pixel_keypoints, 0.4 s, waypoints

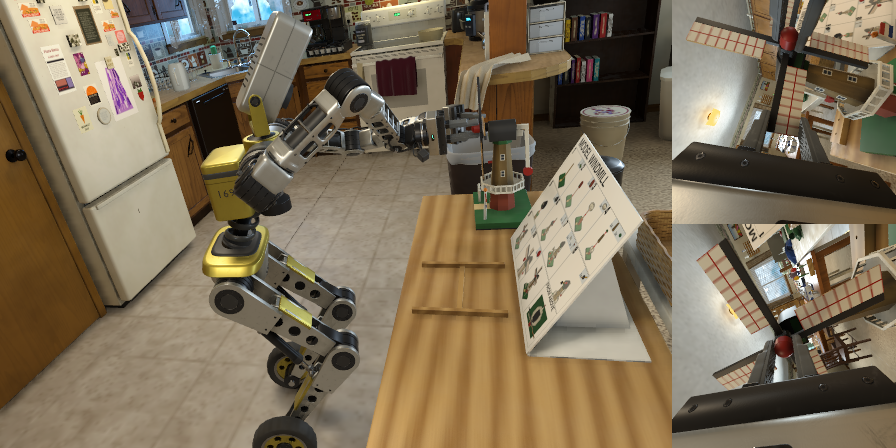R 364 -251 1247, 96 -7 -27, 22 79 57, 25. L 414 -283 1353, 59 19 -79, 16 92 34, 39. Base. Camera 624, -16 -89 -43

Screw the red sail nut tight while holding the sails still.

R590365500636350498636363503 L610350500643363499642339501 B500500500
